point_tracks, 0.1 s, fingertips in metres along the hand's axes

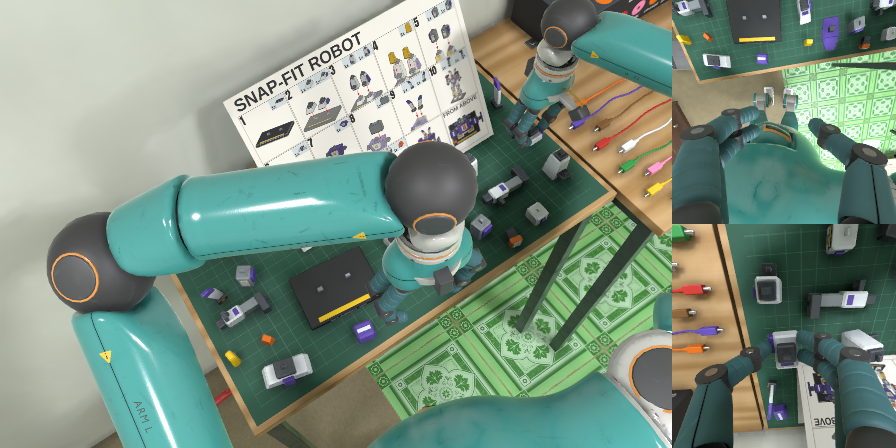R 341 -163 984, 9 48 87, -85 50 -18, 27, tips 0 -22 145, 12 21 147, -12 22 146. L 103 81 653, 12 47 88, 93 -36 6, 54, tips 0 36 145, 12 -35 146, -12 -35 146. Base. Camera 898, -12 -47 -88
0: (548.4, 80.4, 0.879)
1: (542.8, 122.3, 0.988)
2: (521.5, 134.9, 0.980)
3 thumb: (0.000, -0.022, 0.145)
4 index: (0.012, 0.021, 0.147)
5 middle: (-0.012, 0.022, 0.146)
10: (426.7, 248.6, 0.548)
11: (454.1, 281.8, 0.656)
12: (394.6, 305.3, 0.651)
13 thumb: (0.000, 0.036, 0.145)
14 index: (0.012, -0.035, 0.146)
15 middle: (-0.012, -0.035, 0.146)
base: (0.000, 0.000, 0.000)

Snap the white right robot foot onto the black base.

0: (537.2, 88.6, 0.846)
1: (527.7, 132.1, 0.955)
2: (516.4, 144.1, 0.946)
3 thumb: (0.000, -0.013, 0.142)
4 index: (0.012, 0.013, 0.144)
5 middle: (-0.012, 0.015, 0.145)
10: (426.8, 248.8, 0.548)
11: (454.4, 281.8, 0.656)
12: (394.3, 305.5, 0.651)
13 thumb: (0.000, 0.037, 0.145)
